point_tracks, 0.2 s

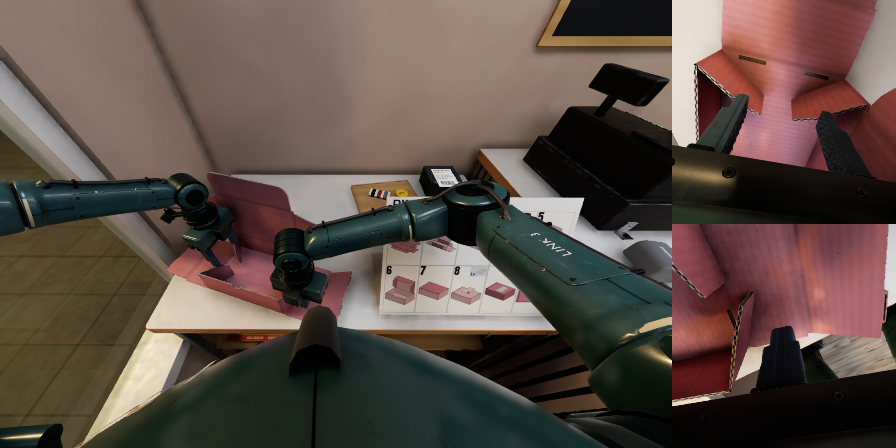R -77 189 543, 0 69 72, 95 22 -21, 0. L -303 75 612, 1 68 73, 30 -70 65, 67. Base. Head -4 47. Camera 576, 0 -69 -73
0: (297.2, 275.0, 0.456)
1: (299.6, 299.6, 0.545)
2: (307.2, 302.1, 0.541)
10: (204.8, 220.1, 0.524)
11: (233.4, 238.4, 0.640)
12: (213.6, 263.4, 0.584)
base: (0.000, 0.000, 0.000)
head: (-0.063, 0.817)

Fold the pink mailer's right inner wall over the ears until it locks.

0: (290.6, 271.4, 0.482)
1: (293.7, 295.4, 0.571)
2: (300.9, 297.7, 0.566)
10: (206.5, 224.2, 0.535)
11: (234.1, 242.2, 0.651)
12: (214.2, 267.1, 0.592)
